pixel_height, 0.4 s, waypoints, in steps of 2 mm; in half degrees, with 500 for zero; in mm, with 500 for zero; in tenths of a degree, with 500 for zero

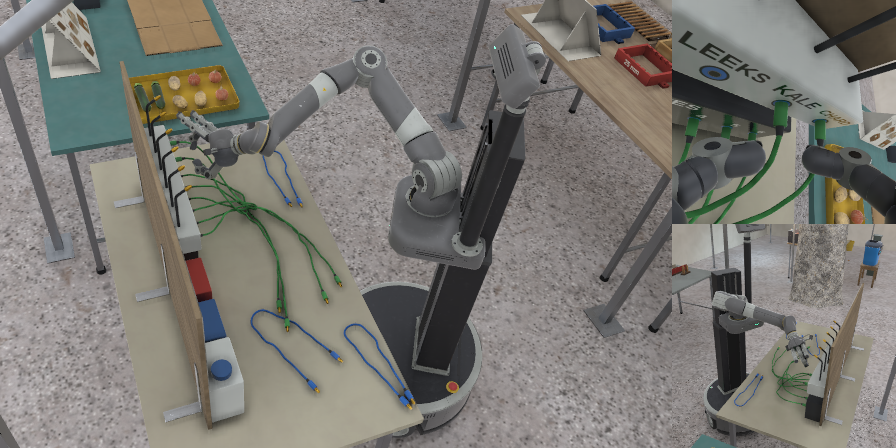R -315 1412 1564, -80 53 28, -26 -72 64, 26, tips 0 -26 158, 30 122 159, 0 24 160, -30 123 159. Base. Camera 2454, 7 73 68, 100 -9 0

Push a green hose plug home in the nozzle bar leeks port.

R192154521t500500500i500503497m500500500r500502498 B500500500
